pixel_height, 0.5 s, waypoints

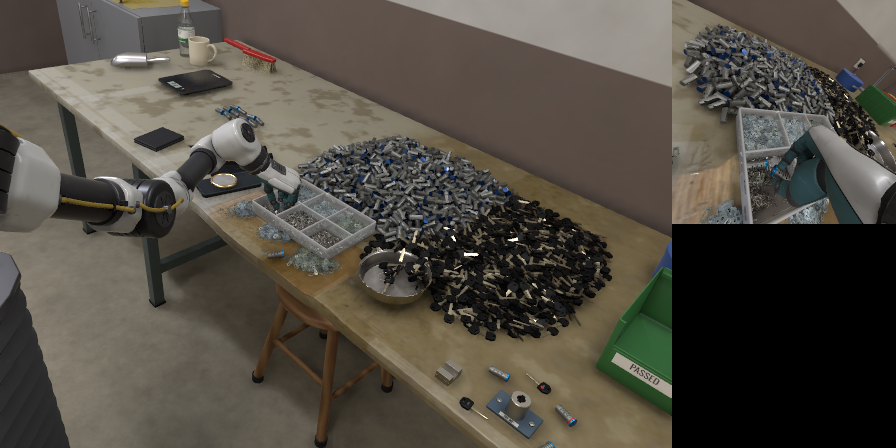R -59 684 1059, 1 99 12, 99 -3 15, 3, tips 14 33 124, 16 57 125, 7 44 66, -10 41 59, -22 41 53. Camera 715, 6 56 82, 99 -10 0

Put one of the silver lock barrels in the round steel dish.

R306199086492498488497t501506498i501493498m500500499r500501499l500500500
